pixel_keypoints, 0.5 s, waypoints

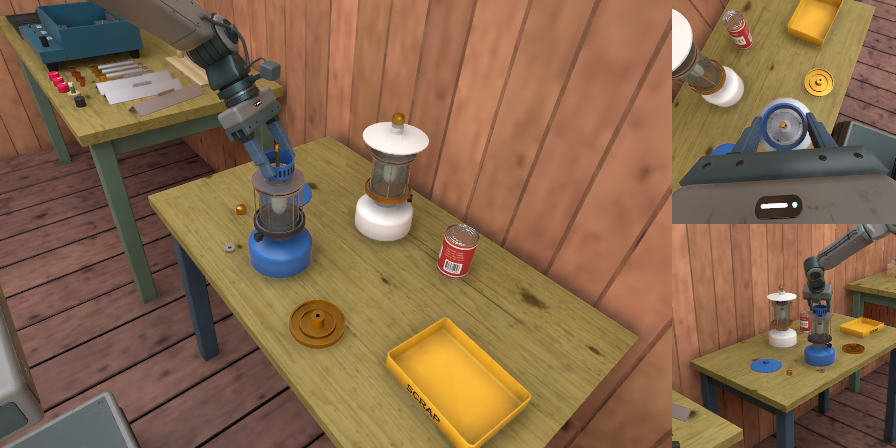R -104 -113 801, 44 82 37, -41 55 -73, 61. Base. Camera 661, 5 -77 -63

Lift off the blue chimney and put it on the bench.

R394240438442328442419353443
